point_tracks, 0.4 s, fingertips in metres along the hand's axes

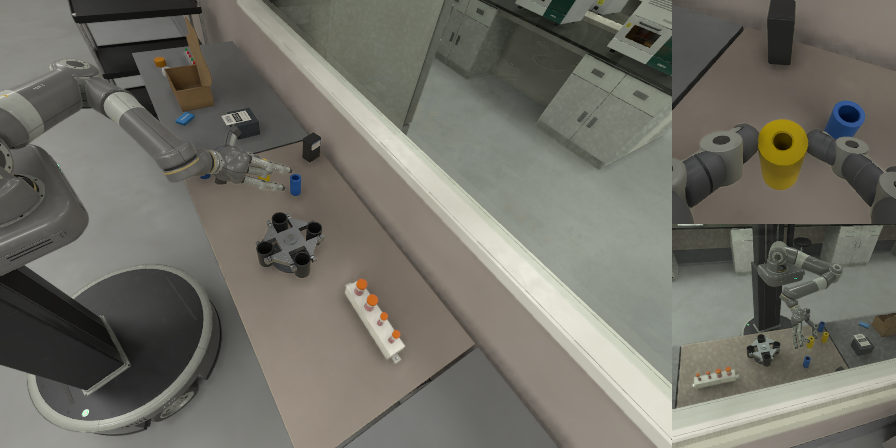R -234 -189 942, 46 -16 87, 78 55 -32, 32, tips 0 -30 176, 30 95 176, 0 26 177, -30 95 176. Camera 788, 11 -60 -79
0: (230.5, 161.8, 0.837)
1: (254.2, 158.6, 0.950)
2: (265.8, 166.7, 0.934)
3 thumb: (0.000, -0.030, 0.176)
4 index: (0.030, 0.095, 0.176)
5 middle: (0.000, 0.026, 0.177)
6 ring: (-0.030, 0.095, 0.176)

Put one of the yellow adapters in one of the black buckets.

0: (244.8, 171.3, 0.772)
1: (270.1, 167.8, 0.882)
2: (279.3, 174.1, 0.871)
3 thumb: (0.000, -0.021, 0.173)
5 middle: (0.000, 0.013, 0.173)
